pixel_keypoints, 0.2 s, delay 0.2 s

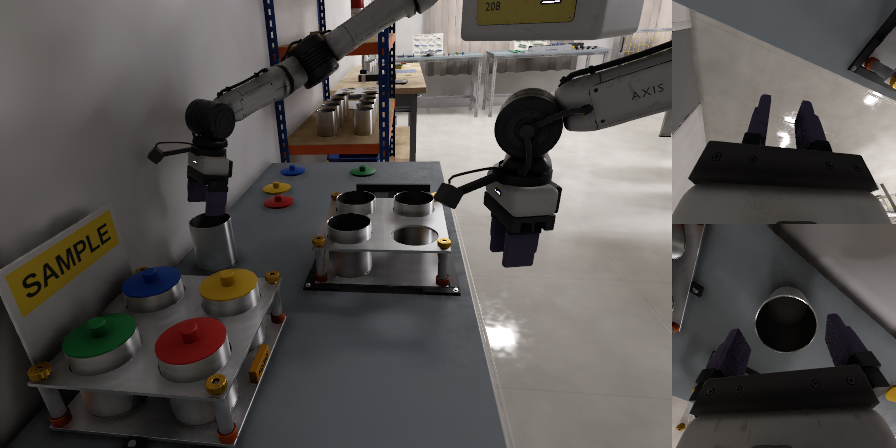R -275 -45 906, -14 95 28, -59 -31 74, 94. L 239 35 587, 5 91 42, -5 -42 91, 32. Base. Camera 471, -5 -90 -42

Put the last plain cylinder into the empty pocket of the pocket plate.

R376402515 L684411500 B500500500
